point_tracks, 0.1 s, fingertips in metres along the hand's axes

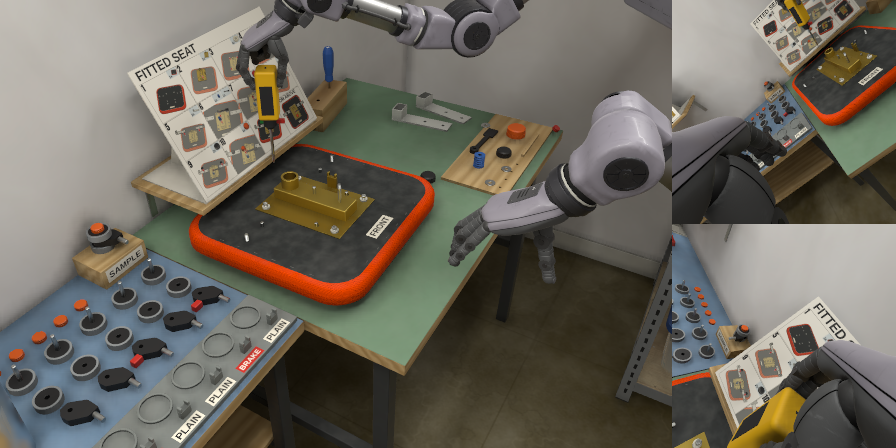R -143 -287 1261, 3 78 62, -100 3 2, 35, tips 16 19 124, 23 70 125, 5 70 126, -12 43 56, -28 40 50. L 228 50 843, -1 83 56, 87 28 -40, 96, tips 15 12 123, 26 -105 124, 5 -106 125, -16 -106 122, -40 -102 103. Base. Camera 893, -3 -79 -62
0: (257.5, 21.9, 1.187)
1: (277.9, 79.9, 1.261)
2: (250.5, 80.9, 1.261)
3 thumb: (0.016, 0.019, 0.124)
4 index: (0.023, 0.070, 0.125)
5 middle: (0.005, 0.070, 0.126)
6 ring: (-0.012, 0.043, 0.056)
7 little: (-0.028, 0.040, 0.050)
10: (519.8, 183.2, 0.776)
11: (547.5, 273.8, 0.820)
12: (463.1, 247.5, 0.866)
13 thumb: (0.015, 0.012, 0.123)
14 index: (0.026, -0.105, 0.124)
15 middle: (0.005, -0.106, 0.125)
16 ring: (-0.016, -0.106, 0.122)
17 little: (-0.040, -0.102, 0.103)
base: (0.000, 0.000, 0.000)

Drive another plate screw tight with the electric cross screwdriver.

0: (250.0, 38.4, 1.180)
1: (266.6, 95.4, 1.257)
2: (246.6, 97.3, 1.252)
3 thumb: (0.020, 0.059, 0.109)
4 index: (0.021, 0.049, 0.118)
5 middle: (0.005, 0.051, 0.118)
6 ring: (-0.012, 0.042, 0.056)
7 little: (-0.027, 0.040, 0.051)
10: (519.6, 183.2, 0.776)
11: (547.3, 273.8, 0.820)
12: (462.9, 247.5, 0.866)
